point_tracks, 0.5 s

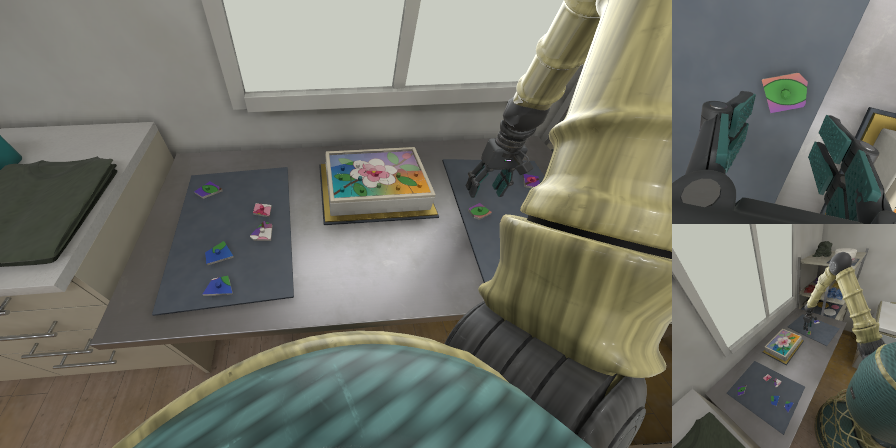R 430 -105 818, 1 65 76, -100 3 -1, 67. Base. Head -32 50. Camera 1430, 0 -64 -77
0: (502.9, 151.6, 0.726)
1: (499.5, 186.2, 0.818)
2: (469.4, 187.0, 0.817)
base: (0.000, 0.000, 0.000)
head: (-0.550, 0.872)

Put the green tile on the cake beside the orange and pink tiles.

0: (497.8, 166.6, 0.755)
1: (488.8, 198.5, 0.847)
2: (472.3, 198.9, 0.847)
